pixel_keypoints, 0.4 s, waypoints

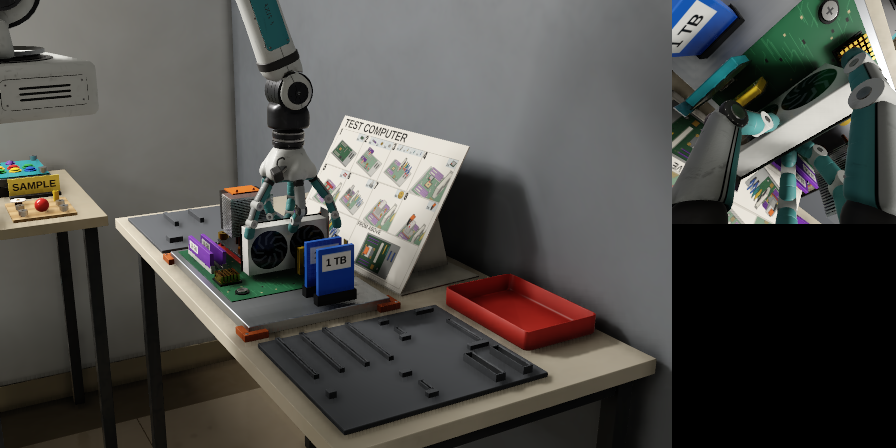R -91 0 1507, -2 96 28, -46 -26 85, 25, tips 0 -22 143, 89 -29 145, 8 19 144, -7 19 144, -89 -29 145. Base. Camera 555, 0 -96 -29

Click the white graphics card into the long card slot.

R453391497457489496445479499t500499500i500500500m501500500r500500499l500500500 B500500500
